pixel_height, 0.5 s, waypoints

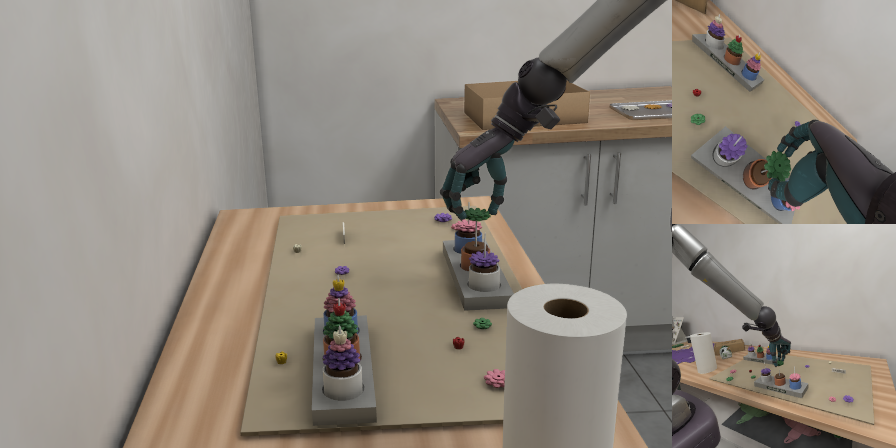R 216 437 1179, 1 100 0, -99 0 -12, 40, tips 15 18 124, 24 73 125, 6 73 125, -10 42 56, -22 42 51. Base. Camera 575, -2 36 93, 100 5 0

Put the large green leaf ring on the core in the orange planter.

R474235089500500501485t500506500i500496499m500497500r500501500l500500500 B500500500
